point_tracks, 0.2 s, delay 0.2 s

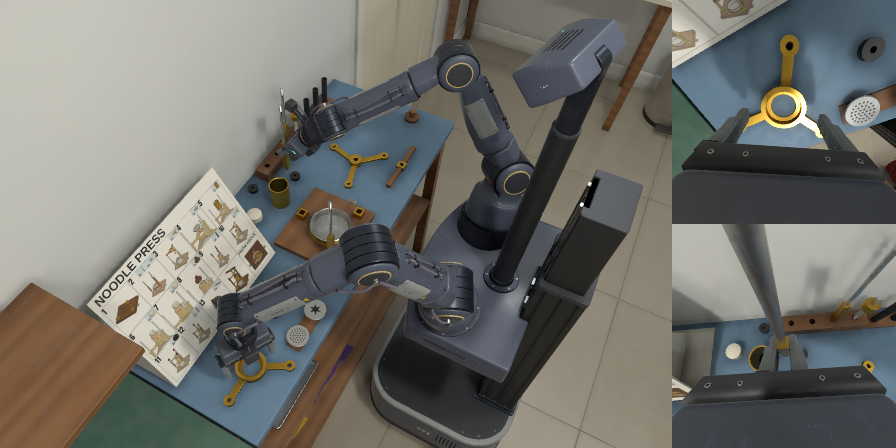R -139 -200 1530, -57 18 80, 49 -71 51, 14. L -197 310 1294, 1 59 81, 85 -43 30, 100. Base. Camera 2077, -1 -59 -81
0: (307.1, 134.9, 1.434)
1: (279.9, 152.6, 1.521)
2: (286.6, 144.6, 1.539)
10: (241.1, 336.5, 1.197)
11: (271.8, 345.9, 1.313)
12: (224.5, 372.4, 1.276)
base: (0.000, 0.000, 0.000)

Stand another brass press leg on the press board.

0: (319.6, 165.3, 1.391)
1: (292.4, 180.2, 1.482)
2: (296.6, 174.8, 1.493)
10: (241.0, 336.5, 1.198)
11: (271.7, 345.8, 1.313)
12: (224.5, 372.4, 1.276)
